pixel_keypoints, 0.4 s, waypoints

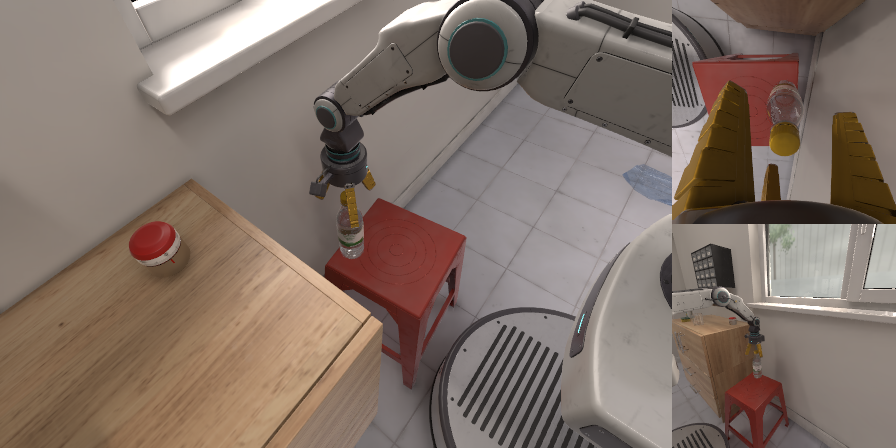R 27 -45 748, 9 60 80, -94 -22 28, 98. Camera 1211, -9 -60 -80

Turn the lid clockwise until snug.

R508428542535465577489501497
